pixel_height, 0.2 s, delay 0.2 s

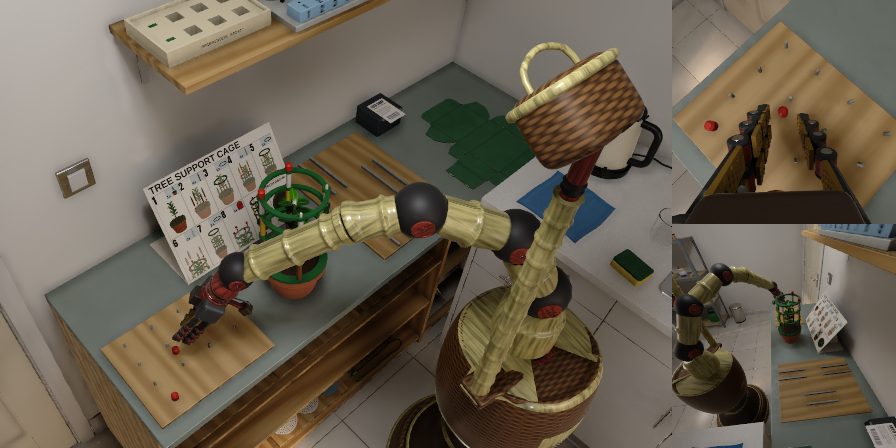R -283 1348 840, -50 87 0, 0 0 100, 32. Camera 1463, 5 75 66, 100 -6 0

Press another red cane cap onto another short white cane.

R184330110499499501500
